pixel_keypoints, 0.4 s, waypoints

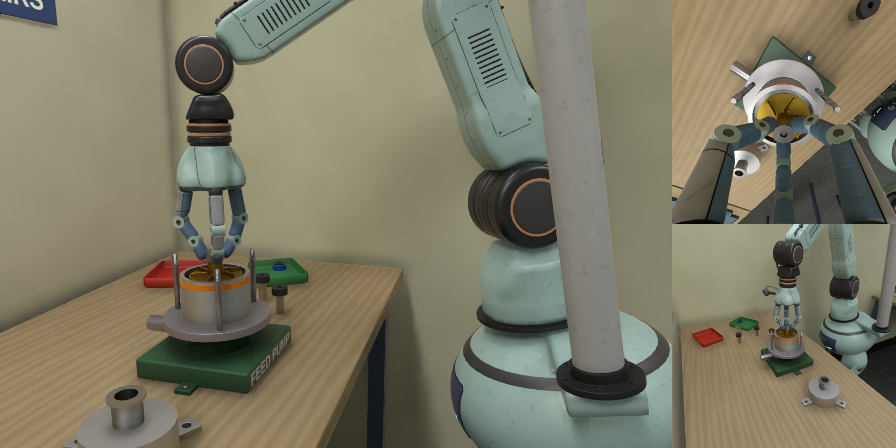R -173 37 742, 0 98 21, 99 4 -17, 20, tips 0 -18 147, 16 9 147, -16 9 147. Base. Camera 356, 0 -98 -20

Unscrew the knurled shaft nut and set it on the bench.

R375405497361529501397532493t500491499i508505500m493505499 B500500500
